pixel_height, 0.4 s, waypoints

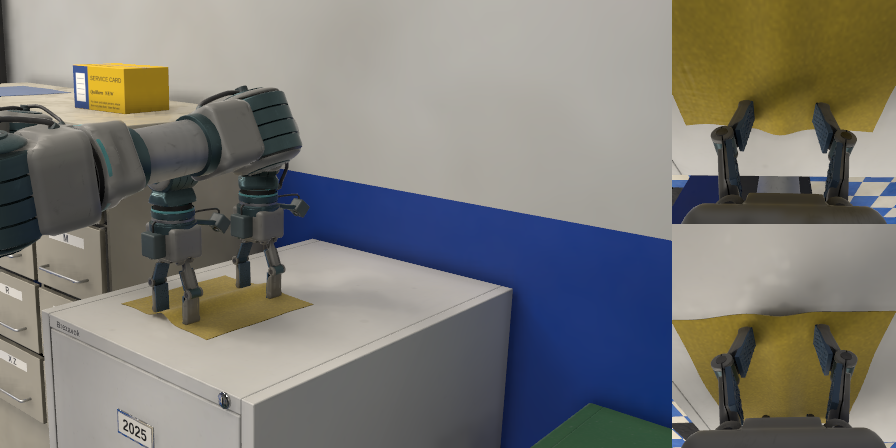R -118 431 1318, 0 100 0, 75 0 -67, 61. L -231 431 1191, 1 100 0, 74 0 -67, 61. Base. Camera 443, 1 24 97, 100 -3 0

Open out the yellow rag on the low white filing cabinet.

R255286010500500501484 L173310010500500501486 B500499500
